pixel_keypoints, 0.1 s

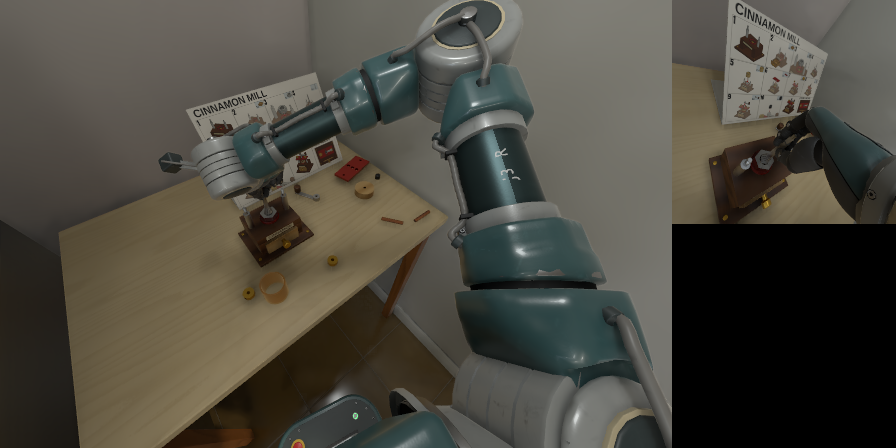R -172 -71 568, -8 50 86, 12 -85 51, 0, tips 15 42 123, 25 56 126, 5 49 123, -10 43 56, -22 42 51. Base. Camera 553, 0 -64 -77

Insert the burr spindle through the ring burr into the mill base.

R414398507t502510496i497491497m500498499r500500500l500500500 B500500500
